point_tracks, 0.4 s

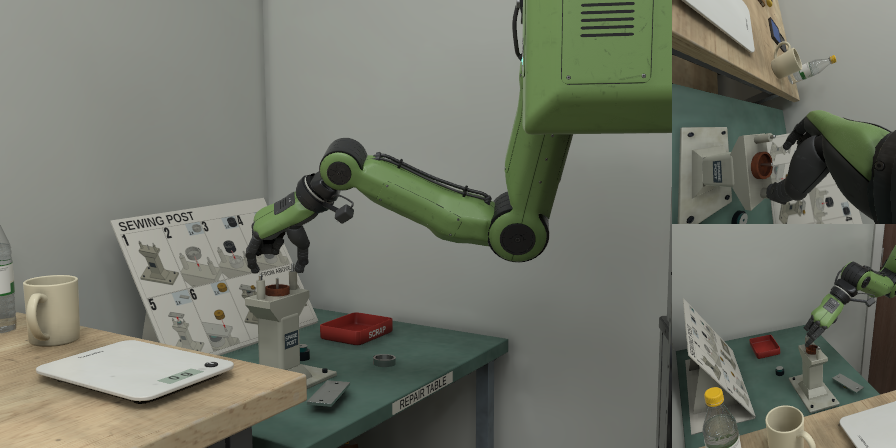R -98 70 1464, -3 79 62, -100 1 -7, 38, tips 15 11 125, 16 83 126, 6 43 74, -10 40 66. Base. Camera 1265, -2 -99 -14
0: (275.6, 207.6, 1.390)
1: (293.5, 264.8, 1.466)
2: (258.8, 265.2, 1.463)
3: (0.015, 0.011, 0.125)
4: (0.016, 0.083, 0.126)
5: (0.006, 0.043, 0.074)
6: (-0.010, 0.040, 0.066)
base: (0.000, 0.000, 0.000)

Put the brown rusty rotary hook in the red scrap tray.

0: (275.4, 210.1, 1.389)
1: (293.0, 267.4, 1.465)
2: (258.6, 267.9, 1.461)
